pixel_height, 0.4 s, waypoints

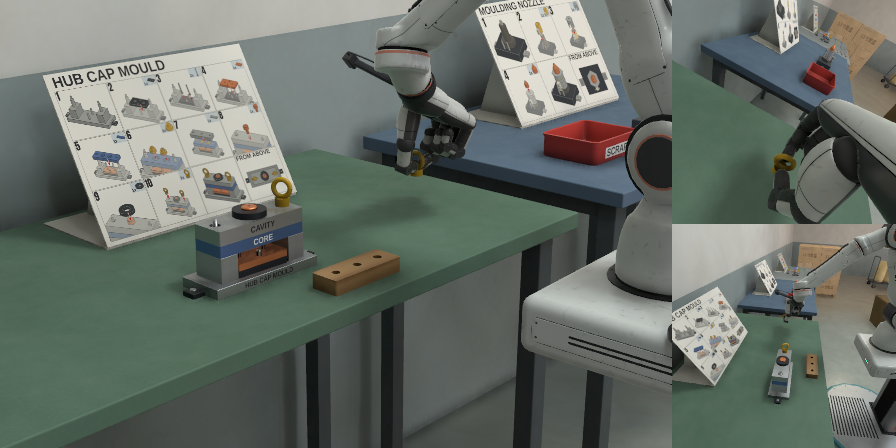R 142 541 1911, -13 98 17, 66 -5 75, 5, tips 24 47 155, 25 82 157, 9 64 89, -14 61 80, -31 59 73. Base. Camera 608, 0 32 95, 100 1 0

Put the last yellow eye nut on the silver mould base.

R368162112500461501495t501506498i501493497m500500500r500500500l501500501 B500500500
